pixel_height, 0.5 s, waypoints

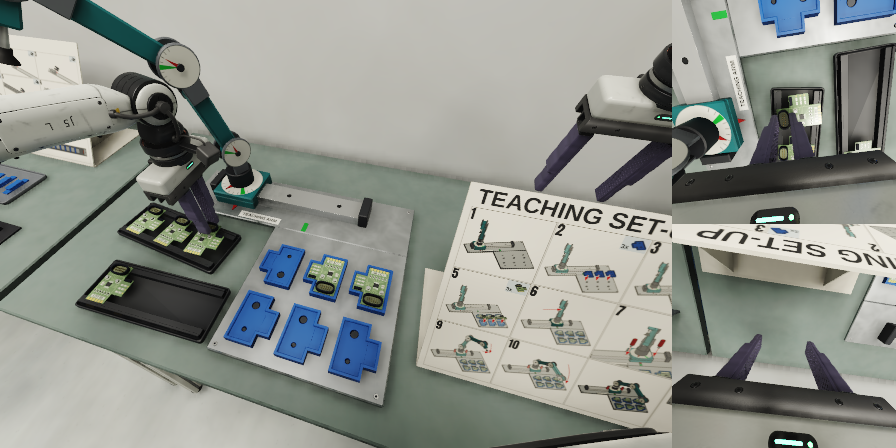R 373 304 345, 6 98 19, -96 0 28, 78. L -265 447 395, 0 100 0, -27 0 -96, 20. Base. Head -7 49. Camera 503, 0 75 66, 100 0 0

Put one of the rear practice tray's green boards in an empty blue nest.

R572185199 L218226067501427500480 E500500
